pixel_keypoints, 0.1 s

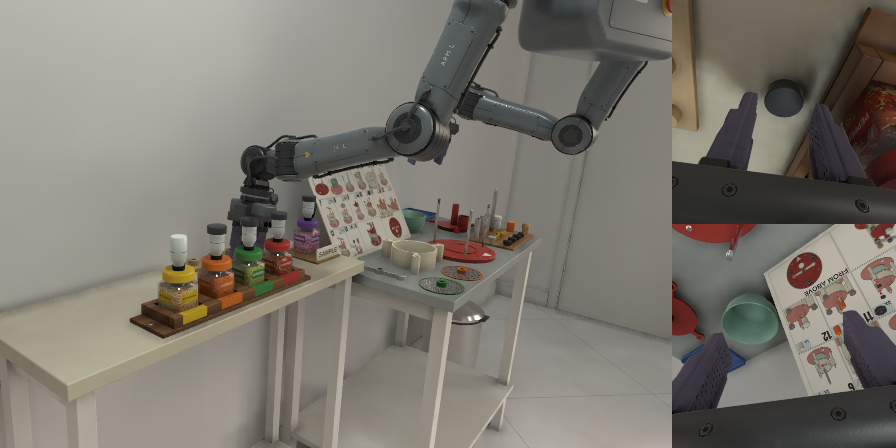R 271 -195 1555, -22 86 46, -85 6 -52, 94. L -201 71 1130, -18 98 6, 86 19 -48, 44. Base. Camera 1220, 7 -97 -24

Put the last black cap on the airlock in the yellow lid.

L418470501420555501397544501 B500500500
